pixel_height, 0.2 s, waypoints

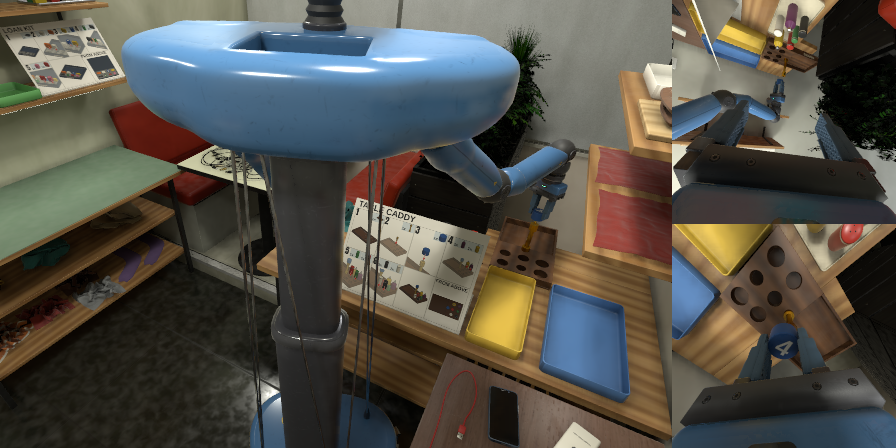R 704 709 1137, -1 100 -1, -52 0 85, 38. L 141 480 1256, 83 53 -16, 19 0 98, 94. Base. Camera 915, 1 56 83, 100 -2 0

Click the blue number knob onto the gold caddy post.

R538212208501501500462 L374130437501500500500 B514495500
